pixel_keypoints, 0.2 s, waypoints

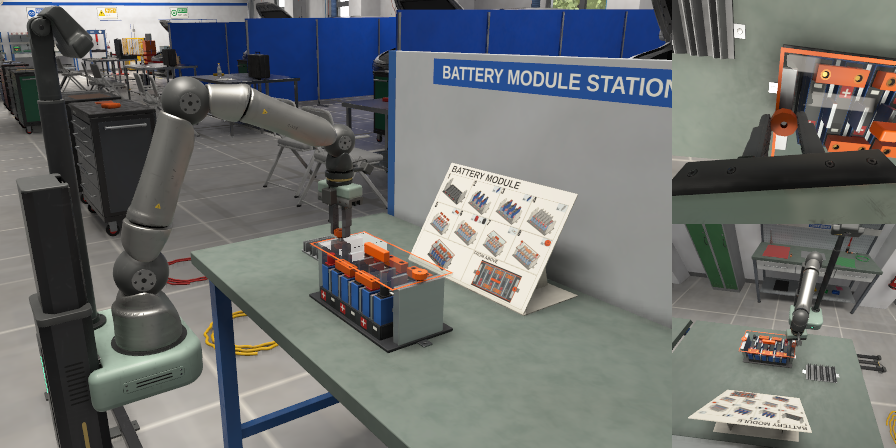R 11 16 1491, 2 95 31, 68 21 -70, 30. Base. Camera 634, -2 -95 -31

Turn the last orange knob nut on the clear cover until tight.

R503438500505506495503510505 B500499500
